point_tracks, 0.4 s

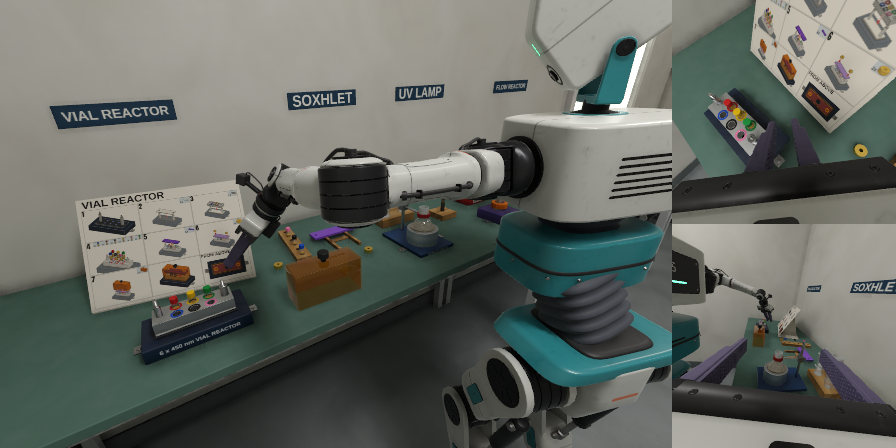R 531 -213 1026, -95 22 -21, -28 -40 87, 128. L -258 88 773, -58 69 43, 18 -40 90, 27. Base. Camera 1331, -5 -91 -41
0: (523.9, 153.1, 1.051)
1: (511.4, 164.4, 0.961)
2: (478.8, 154.6, 1.090)
10: (254.6, 224.8, 0.722)
11: (236.5, 253.2, 0.794)
12: (227.7, 262.6, 0.752)
base: (0.000, 0.000, 0.000)

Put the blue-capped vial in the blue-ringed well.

0: (523.9, 153.0, 1.051)
1: (511.4, 164.3, 0.961)
2: (478.8, 154.5, 1.090)
10: (280.3, 214.0, 0.789)
11: (267.5, 240.7, 0.872)
12: (258.1, 248.3, 0.833)
